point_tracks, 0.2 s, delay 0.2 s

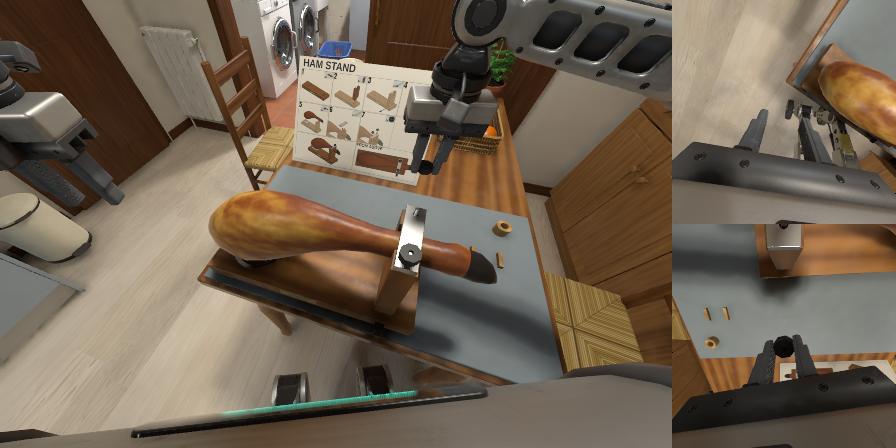R 159 -104 408, 0 60 80, -99 -10 8, 25. L -329 -39 309, -1 61 80, 100 -3 4, 44. Base. Head -5 53. Camera 1265, 0 -60 -80
0: (452.1, 93.7, 0.312)
1: (437.6, 165.6, 0.407)
2: (411.8, 163.6, 0.410)
10: (-18.1, 102.5, 0.213)
11: (115.0, 193.2, 0.310)
12: (65.7, 194.6, 0.308)
base: (0.000, 0.000, 0.000)
head: (-0.089, 0.926)

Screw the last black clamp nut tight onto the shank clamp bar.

0: (466.3, 70.0, 0.248)
1: (434.9, 159.0, 0.346)
2: (424.7, 163.3, 0.340)
10: (-18.5, 102.1, 0.213)
11: (114.9, 192.9, 0.310)
12: (65.6, 194.4, 0.307)
